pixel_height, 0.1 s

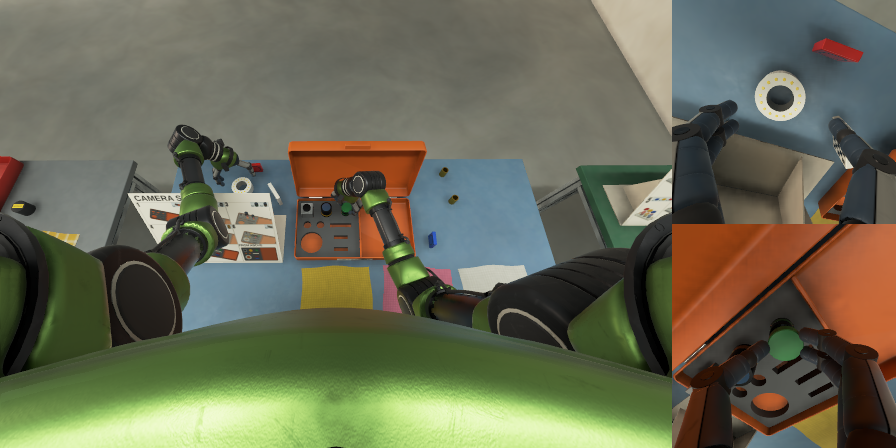R 40 859 404, 3 100 -1, 85 -3 -53, 32, tips 0 -24 144, 12 24 146, -12 25 146. L -375 840 516, 1 100 -1, 96 -1 26, 101, tips 0 60 146, 12 -58 147, -12 -58 146. Base. Head 0 69. Camera 939, 0 93 36, 100 0 0

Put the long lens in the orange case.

R345205076500500500485t500512497i500489497m500489497 L235177088501497501501t500500500i500500500m500500500 B500500500 E500499
